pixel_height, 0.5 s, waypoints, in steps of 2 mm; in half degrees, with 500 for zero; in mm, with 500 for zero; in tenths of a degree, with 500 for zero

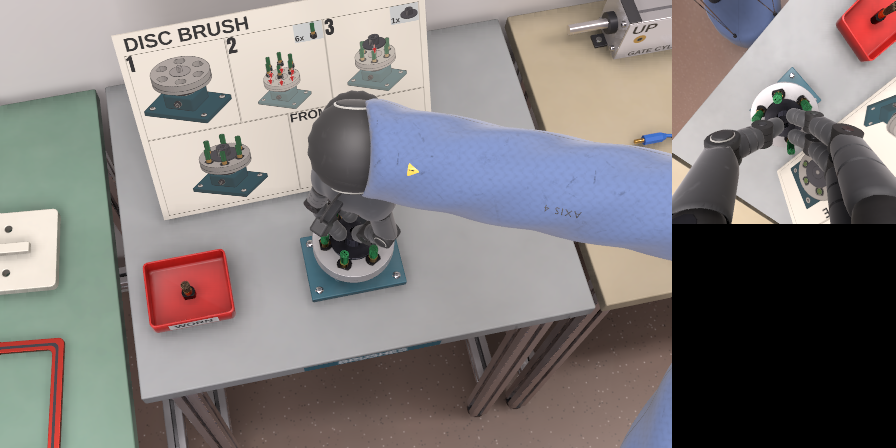R 17 1080 470, 0 100 -1, -81 1 59, 4, tips 0 -12 175, 15 12 177, -15 17 178. Base. Camera 2098, -1 92 40, 100 1 0

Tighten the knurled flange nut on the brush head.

R354211534500501500550t500472501i500524501m500521500 B500500500
